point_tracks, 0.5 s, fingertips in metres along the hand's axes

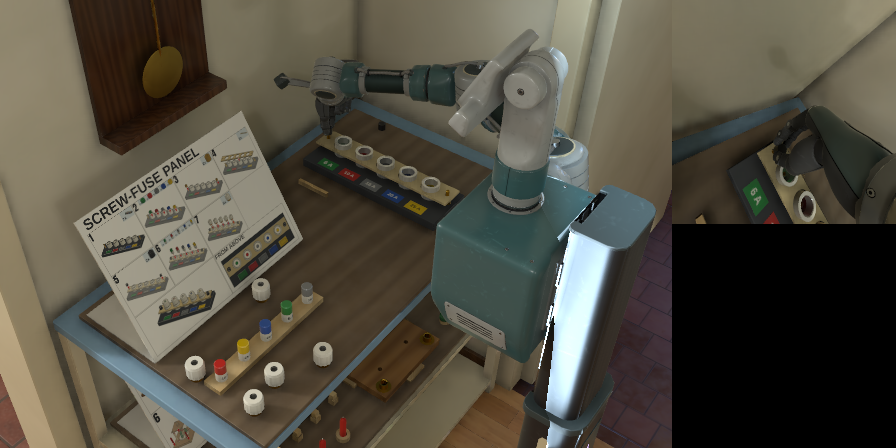R -20 -224 2058, -1 74 67, 11 -66 74, 9, tips 15 34 125, 24 55 126, 6 60 125, -10 43 56, -22 42 51. Base. Camera 1309, 0 -74 -67
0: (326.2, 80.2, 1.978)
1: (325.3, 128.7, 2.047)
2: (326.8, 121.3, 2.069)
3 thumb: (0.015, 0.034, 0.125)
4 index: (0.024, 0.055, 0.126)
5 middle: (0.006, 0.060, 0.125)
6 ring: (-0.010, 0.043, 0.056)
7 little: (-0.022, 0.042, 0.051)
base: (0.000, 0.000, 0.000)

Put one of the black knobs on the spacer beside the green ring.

0: (326.9, 84.5, 1.987)
1: (326.2, 131.5, 2.059)
2: (327.3, 126.4, 2.074)
3 thumb: (0.016, 0.045, 0.121)
4 index: (0.023, 0.050, 0.124)
5 middle: (0.006, 0.054, 0.123)
6 ring: (-0.011, 0.042, 0.056)
